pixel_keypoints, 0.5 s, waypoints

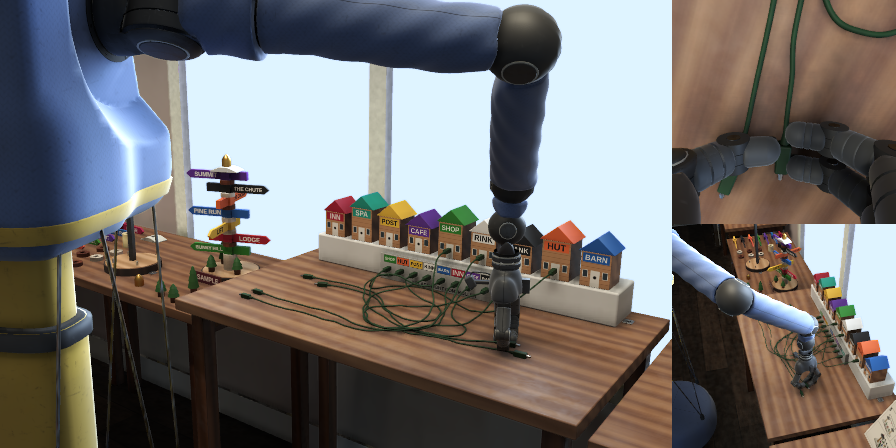R 365 262 1586, 4 97 23, 29 -23 93, 4, tips 0 -15 158, 15 10 159, -15 13 159. Base. Camera 649, 0 -97 -25

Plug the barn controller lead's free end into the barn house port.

R675549500675630502674626499t500516490i500488493m500486493 B500500500
